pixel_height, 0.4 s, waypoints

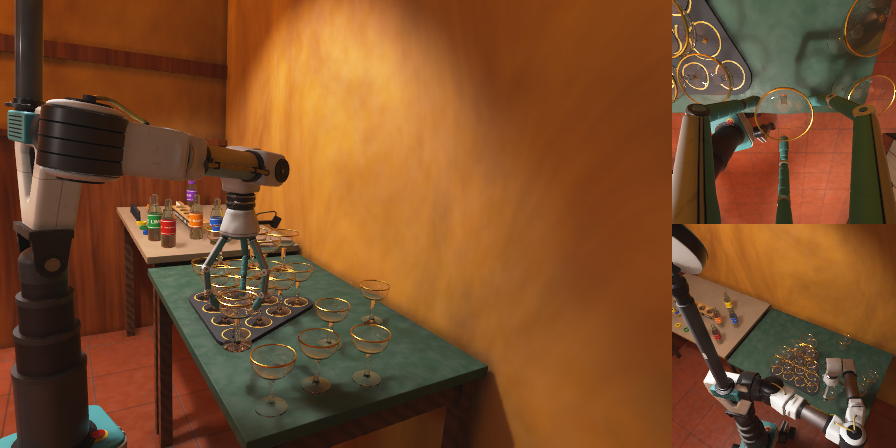R -187 371 913, 0 100 0, 2 0 -100, 79, tips 0 -46 199, 40 23 199, -40 23 199. Base. Camera 534, 1 20 98, 100 -7 0

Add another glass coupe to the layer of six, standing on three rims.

R236241275500500500485t500511499i486490498m514492498 B500500500
